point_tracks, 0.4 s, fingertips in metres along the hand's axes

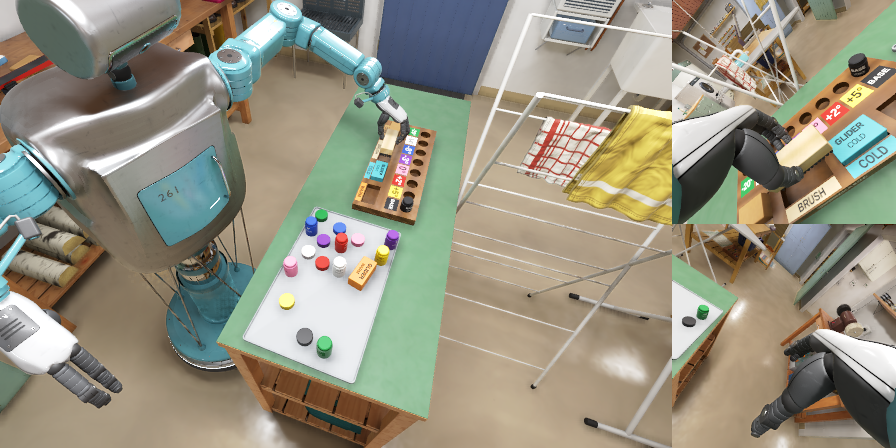R -341 188 458, -4 63 78, 81 48 -34, 96, tips 15 -12 123, 21 106 124, 4 106 125. L 183 -288 1127, -3 63 77, -95 -25 16, 36, tips 16 -21 124, 24 -71 125, 6 -72 125. Base. Camera 797, 4 -63 -78
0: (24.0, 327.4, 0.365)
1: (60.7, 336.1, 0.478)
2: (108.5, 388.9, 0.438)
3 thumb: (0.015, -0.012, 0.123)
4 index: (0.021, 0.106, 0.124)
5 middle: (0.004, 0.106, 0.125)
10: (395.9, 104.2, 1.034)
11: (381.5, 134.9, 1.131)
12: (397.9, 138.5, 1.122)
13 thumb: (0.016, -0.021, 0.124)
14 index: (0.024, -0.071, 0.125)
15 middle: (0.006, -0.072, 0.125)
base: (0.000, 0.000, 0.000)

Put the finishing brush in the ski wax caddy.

0: (24.3, 327.9, 0.364)
1: (60.8, 336.4, 0.478)
2: (108.7, 389.3, 0.438)
10: (394.2, 111.1, 1.086)
11: (382.7, 140.2, 1.182)
12: (394.2, 142.8, 1.176)
13 thumb: (0.017, -0.043, 0.118)
14 index: (0.023, -0.060, 0.122)
15 middle: (0.006, -0.060, 0.121)
